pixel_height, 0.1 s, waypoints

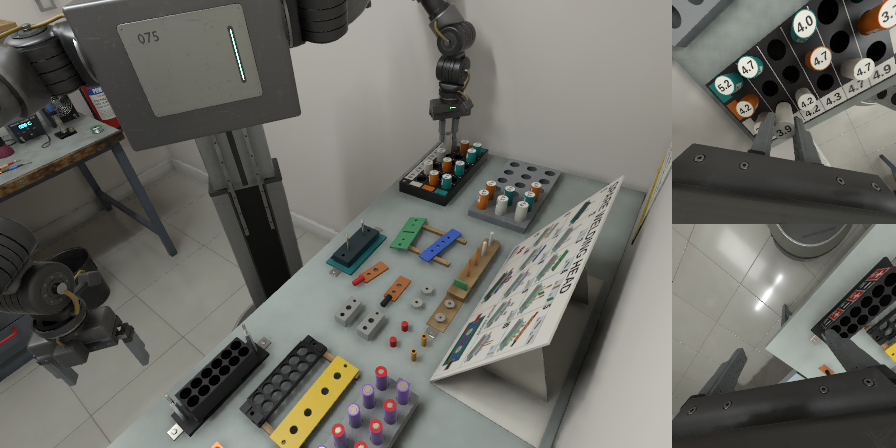R -460 570 353, 0 100 0, 97 0 25, 110. L 277 615 1101, 0 100 0, -100 0 -9, 25. Base. Camera 713, -7 64 76, 99 12 0

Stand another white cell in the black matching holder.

R107366142 L446145064500501500475 B500500500
